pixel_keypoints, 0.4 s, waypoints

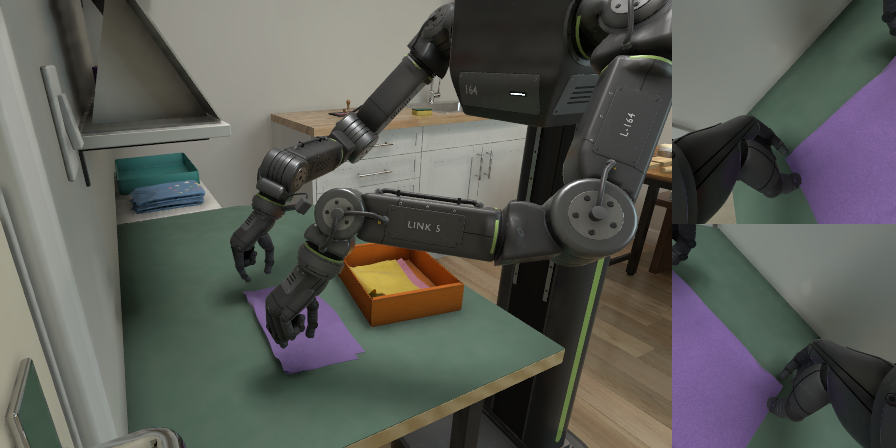R -150 93 808, 12 90 43, -85 32 -42, 16, tips 12 19 104, 13 59 106, 6 37 63, -8 34 55, -18 33 50. L -58 165 625, 14 90 42, 92 -28 28, 16, tips 13 -20 104, 13 -60 105, 5 -36 62, -8 -34 55, -18 -33 50. Base. Camera 435, -1 -93 -37

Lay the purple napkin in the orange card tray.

R420475502439557502419568494t500500500i500500500m500500499r500500500l499500499 L456544511480646506454657507t500500500i500499500m500500500r500500499l500500499 B500500500
